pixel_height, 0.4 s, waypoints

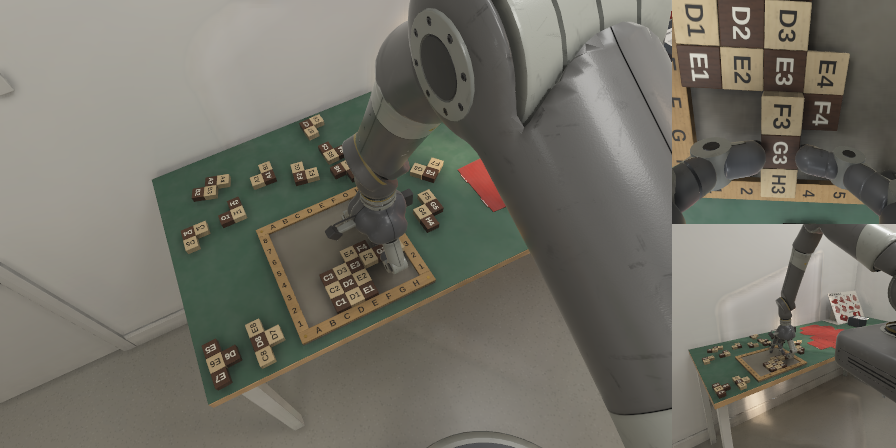R 3 742 423, -1 100 0, -41 0 91, 21, tips 0 -26 159, 30 100 175, 0 19 161, -30 95 176. Base. Camera 775, -10 83 55, 99 12 0

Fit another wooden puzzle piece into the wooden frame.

R380250025500500500485t500508497i500500500m500488494r500500500
